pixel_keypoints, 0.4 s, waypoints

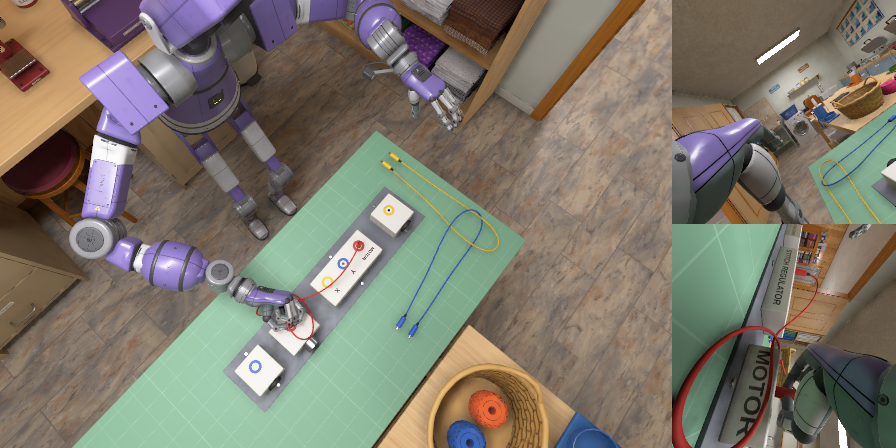R -112 265 969, 40 91 8, 92 -39 -10, 0, tips 14 36 105, 18 57 107, 7 45 63, -10 43 55. L 243 -261 968, 38 63 68, -59 -40 70, 96, tips 15 12 123, 21 -106 124, 4 -106 125, -13 -107 122. Base. Camera 1066, -1 -32 -95

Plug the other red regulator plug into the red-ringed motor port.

R437592508453656508459654509t506518489i504482488m500500500r500500500 L584282500 B500500500
